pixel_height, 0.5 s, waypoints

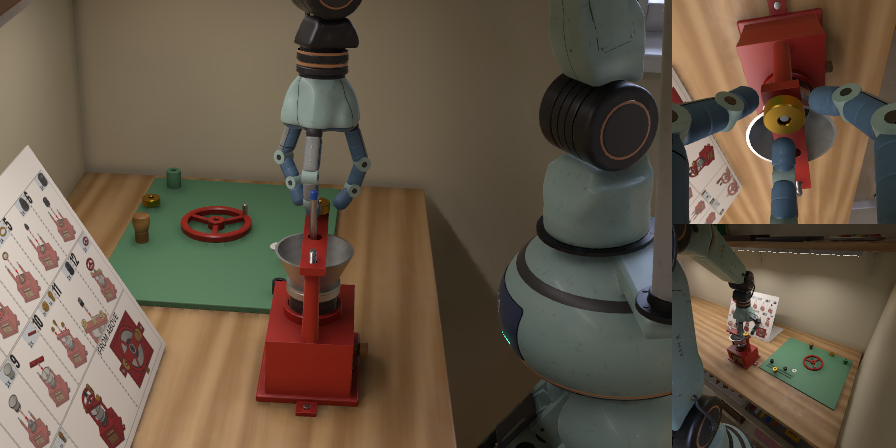R -1 490 1074, 0 99 -14, 77 -10 -63, 39, tips 0 -28 146, 24 14 147, -24 14 147. Base. Camera 692, 2 44 90, 100 -4 0

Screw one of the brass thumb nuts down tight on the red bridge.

R317198202500398516501i500500500m500500500 B500500500
